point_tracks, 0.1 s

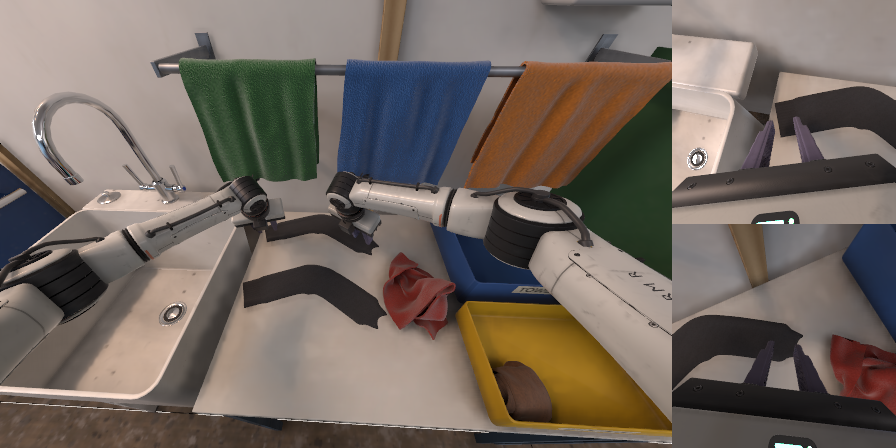R 82 38 691, 25 42 87, 79 44 -43, 36. L -222 11 723, -13 29 95, 96 -19 19, 36. Base. Head 0 45. Camera 1358, 0 -71 -71
0: (354.9, 218.4, 0.587)
1: (354.1, 231.2, 0.704)
2: (369.4, 239.6, 0.679)
10: (259.2, 214.3, 0.609)
11: (275.0, 224.7, 0.729)
12: (257.3, 228.0, 0.718)
base: (0.000, 0.000, 0.000)
head: (0.000, 0.787)

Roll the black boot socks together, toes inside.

0: (356.5, 219.8, 0.594)
1: (355.4, 232.2, 0.711)
2: (370.6, 240.6, 0.687)
10: (260.4, 214.4, 0.619)
11: (275.8, 224.7, 0.739)
12: (258.4, 228.0, 0.728)
head: (0.002, 0.787)
